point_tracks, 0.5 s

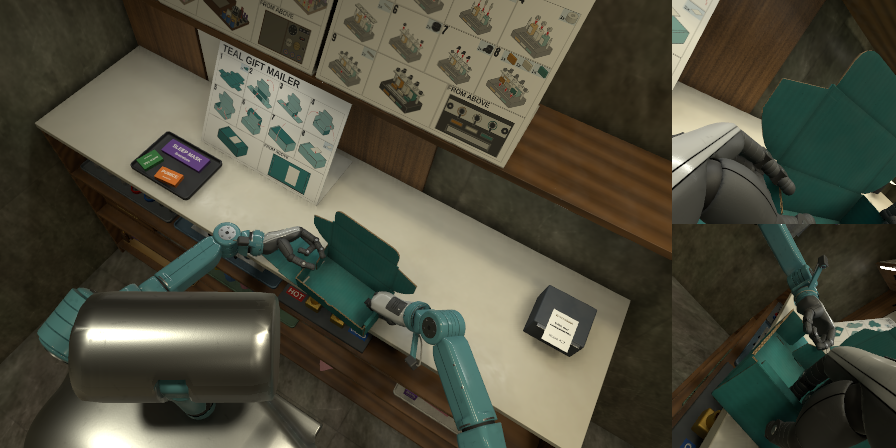R 106 212 1178, -6 33 94, -77 -62 16, 0, tips 16 44 123, 16 71 124, 6 45 61. L -49 87 1222, 76 63 -12, -62 67 -42, 13, tips 19 -26 124, 17 -64 124, 6 -44 73. Base. Camera 1945, 5 -53 -85
0: (388.3, 304.2, 1.064)
1: (383.2, 315.8, 1.176)
2: (376.6, 310.3, 1.179)
3: (0.016, 0.044, 0.123)
4: (0.016, 0.071, 0.124)
5: (0.006, 0.045, 0.061)
10: (278.2, 227.5, 1.236)
11: (310.8, 263.5, 1.215)
12: (319.4, 254.0, 1.229)
13: (0.019, -0.026, 0.124)
14: (0.017, -0.064, 0.124)
15: (0.006, -0.044, 0.073)
base: (0.000, 0.000, 0.000)

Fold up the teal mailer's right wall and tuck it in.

0: (388.3, 303.1, 1.068)
1: (383.2, 314.8, 1.180)
2: (376.5, 309.2, 1.183)
3: (0.016, 0.056, 0.120)
4: (0.016, 0.067, 0.124)
5: (0.006, 0.045, 0.063)
10: (278.8, 227.1, 1.240)
11: (310.4, 263.9, 1.217)
12: (320.7, 252.7, 1.234)
13: (0.015, -0.022, 0.124)
14: (0.015, -0.070, 0.125)
